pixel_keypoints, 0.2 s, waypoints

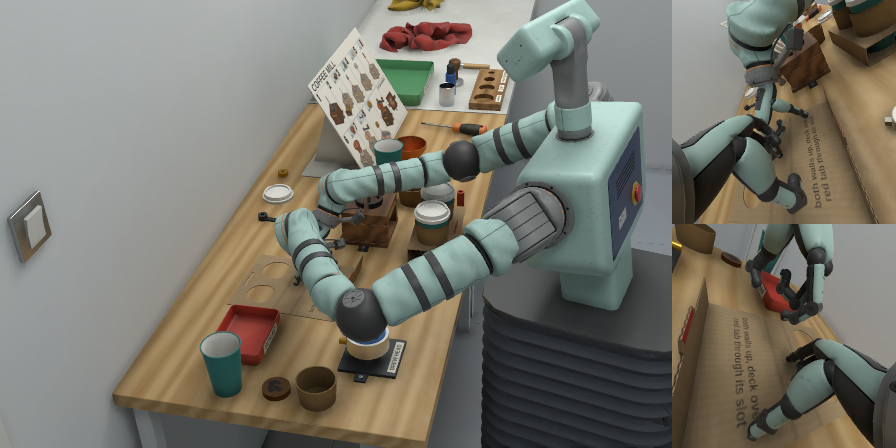R -45 114 2013, 16 92 37, -88 30 -37, 62, tips 13 -11 103, 13 89 104, 5 36 63. L -47 108 1913, 17 84 52, 14 50 -85, 30, tips 13 -10 91, 13 -69 91, 6 -37 63. Base. Camera 1182, -6 -84 -54

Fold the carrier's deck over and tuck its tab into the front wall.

R471505502494570502465586503t497505501i500503498m500500500 L456507503470587502463566504t500500500i500500500m500500500 B500500500
